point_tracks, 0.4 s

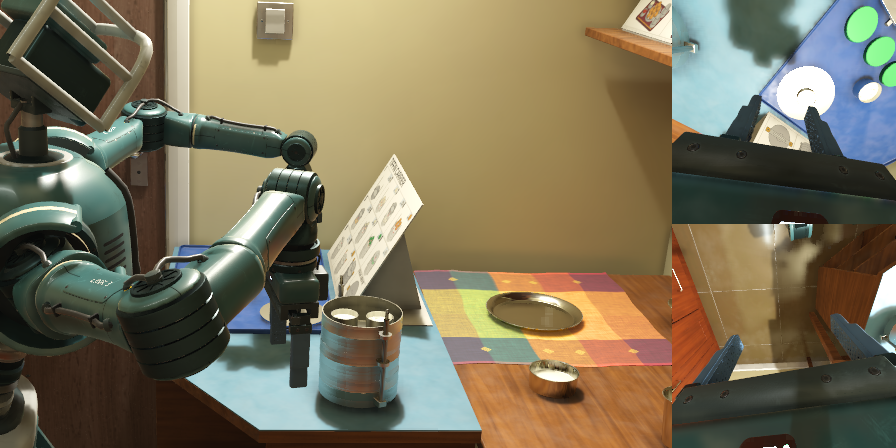R -60 164 1182, -4 95 32, -26 -32 91, 110. L -79 54 1855, -5 95 31, -54 -28 80, 55. Base. Camera 797, 5 -95 -31
0: (289.6, 264.5, 1.144)
1: (298.3, 378.1, 1.123)
2: (276.4, 332.1, 1.241)
10: (296.8, 192.0, 1.818)
11: (285.4, 244.8, 1.885)
12: (304.5, 256.5, 1.825)
base: (0.000, 0.000, 0.000)

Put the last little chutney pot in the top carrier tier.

0: (289.4, 264.8, 1.144)
1: (298.1, 378.4, 1.123)
2: (276.2, 332.4, 1.241)
10: (269.4, 197.3, 1.908)
11: (258.3, 247.8, 1.973)
12: (278.0, 258.5, 1.917)
